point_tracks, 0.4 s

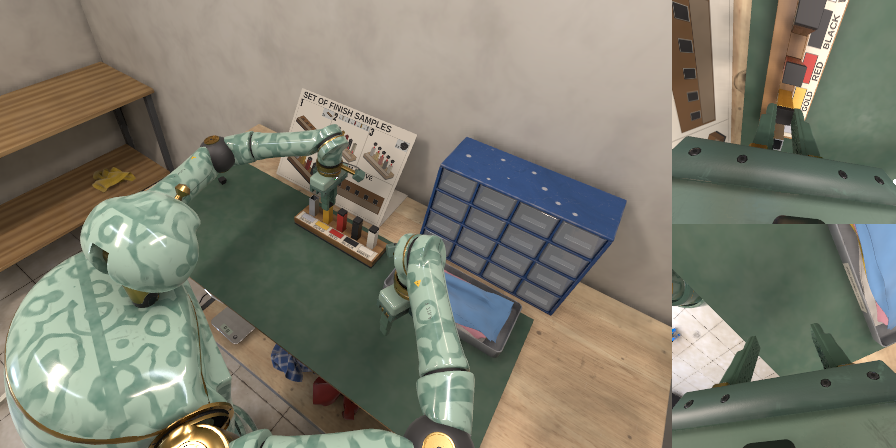R 133 200 819, -5 69 72, 85 -35 40, 66. L -21 -60 1128, -3 69 73, -59 57 -56, 20. Base. Camera 884, 5 -69 -72
0: (409.6, 286.1, 0.732)
1: (382.2, 329.0, 0.802)
2: (414.7, 310.3, 0.836)
10: (328.4, 169.2, 1.041)
11: (323.5, 206.0, 1.117)
12: (331.9, 198.4, 1.140)
base: (0.000, 0.000, 0.000)

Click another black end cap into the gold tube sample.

0: (410.2, 285.4, 0.734)
1: (382.7, 328.2, 0.803)
2: (415.2, 309.7, 0.838)
10: (328.7, 172.2, 1.051)
11: (324.2, 207.7, 1.129)
12: (330.7, 201.8, 1.147)
